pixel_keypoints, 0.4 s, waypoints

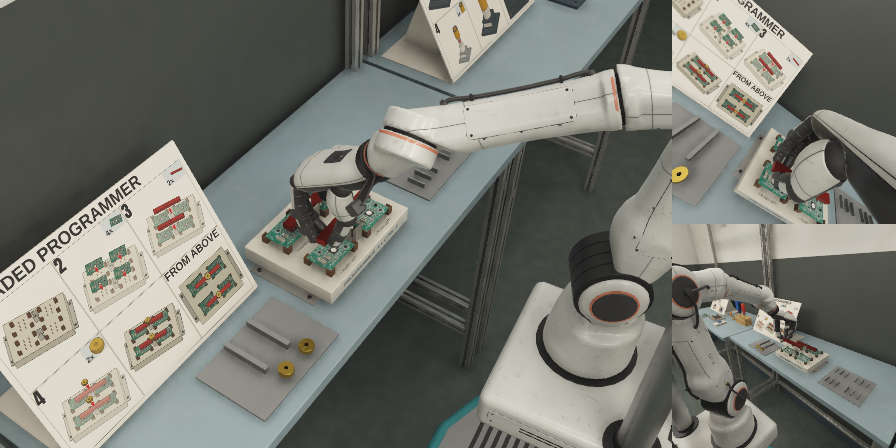R -19 15 1386, 0 69 73, -82 -41 39, 13, tips 21 48 177, 33 82 178, 9 83 178, -14 61 79, -31 59 72. Base. Camera 1121, 0 -70 -71

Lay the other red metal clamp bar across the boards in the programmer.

R497426523503506524493498520t502516495i498491497m500492496r500500500l501500500 B500500500
